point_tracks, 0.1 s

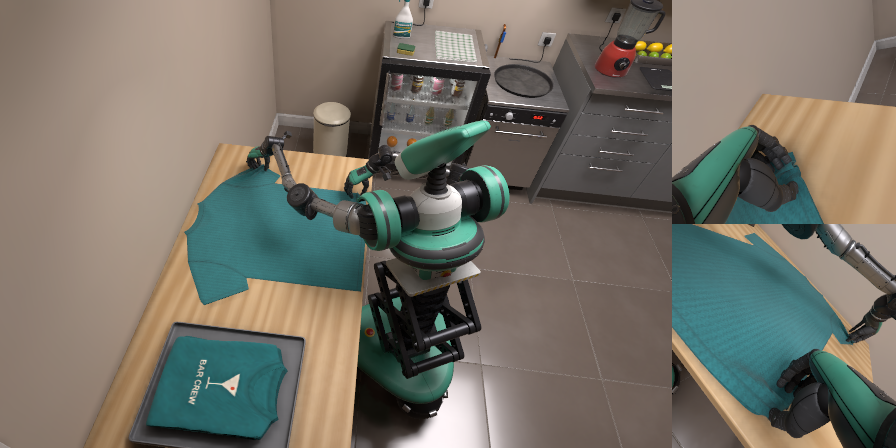R 86 -125 1911, -5 66 75, -98 12 -17, 29, tips 15 22 125, 21 66 126, 4 66 125, -12 64 122, -28 70 109. L -328 -256 1998, -4 66 75, 78 49 -39, 24, tips 15 -26 125, 21 -64 126, 4 -65 125, -12 -64 122, -28 -69 109. Base. Camera 1364, 5 -66 -75
0: (358.0, 172.5, 1.821)
1: (361.0, 192.9, 1.916)
2: (349.8, 194.1, 1.907)
3: (0.015, 0.022, 0.125)
4: (0.021, 0.066, 0.126)
5: (0.004, 0.066, 0.125)
6: (-0.012, 0.064, 0.122)
7: (-0.028, 0.070, 0.109)
10: (258.8, 143.8, 1.909)
11: (264.5, 167.5, 1.990)
12: (257.4, 163.2, 2.007)
13: (0.015, -0.026, 0.125)
14: (0.021, -0.064, 0.126)
15: (0.004, -0.065, 0.125)
16: (-0.012, -0.064, 0.122)
17: (-0.028, -0.069, 0.109)
base: (0.000, 0.000, 0.000)

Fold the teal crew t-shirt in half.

0: (357.3, 173.1, 1.823)
1: (359.2, 193.6, 1.917)
2: (350.5, 194.6, 1.910)
3: (0.015, 0.028, 0.125)
4: (0.021, 0.059, 0.126)
5: (0.004, 0.061, 0.125)
6: (-0.012, 0.059, 0.122)
7: (-0.028, 0.064, 0.109)
10: (259.1, 144.3, 1.909)
11: (264.1, 167.5, 1.992)
12: (258.5, 164.2, 2.005)
13: (0.015, -0.031, 0.125)
14: (0.021, -0.058, 0.126)
15: (0.004, -0.060, 0.125)
16: (-0.012, -0.059, 0.122)
17: (-0.027, -0.063, 0.109)
